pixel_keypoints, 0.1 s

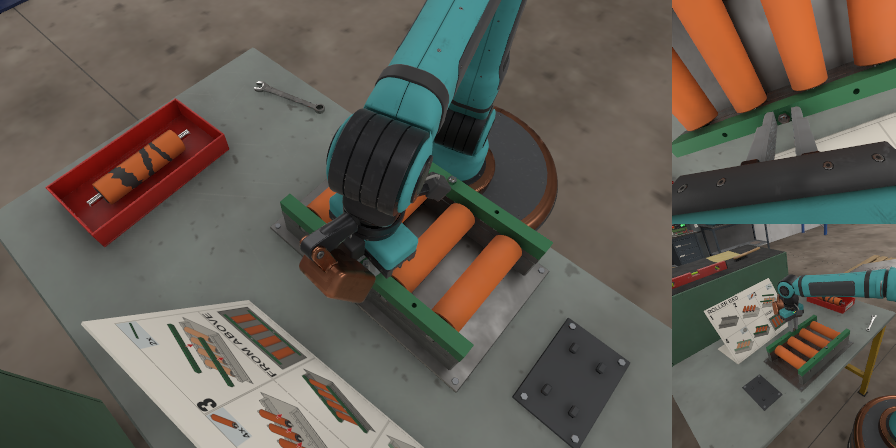R 45 53 602, 2 50 87, 62 67 -40, 20. Camera 650, -2 -50 -86

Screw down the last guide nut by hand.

R534488499516549491544560507
